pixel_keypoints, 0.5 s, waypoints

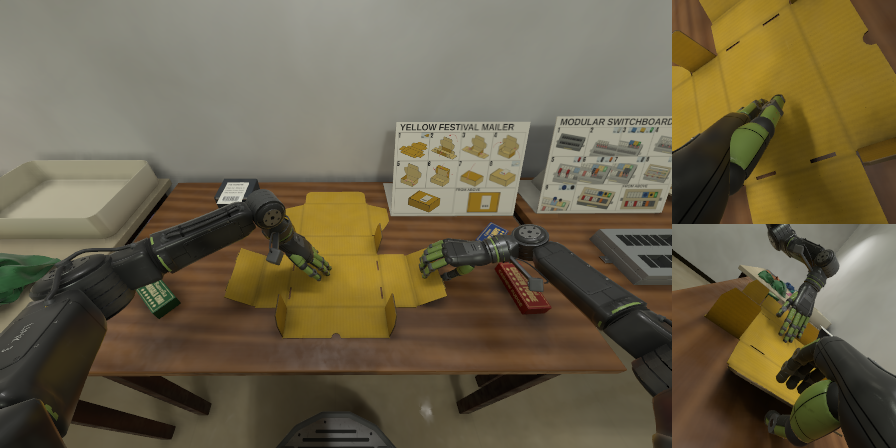R 251 134 638, -47 61 64, -88 -35 -31, 33, tips 14 23 124, 21 71 125, 4 71 125, -12 72 122, -28 74 109. L -121 131 650, -39 71 59, -89 -12 -43, 31, tips 55 -104 74, 27 -143 97, 5 -155 100, -17 -142 101, -39 -121 88. Base. Head 0 45. Camera 585, 0 -71 -71

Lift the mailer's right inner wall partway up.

R633537503602579500589571504t500499500i500501501m500500500r500500500l500500500 L468530507445574505461575501t501500500i500500500m497505506r500497496l500498498 B500500500
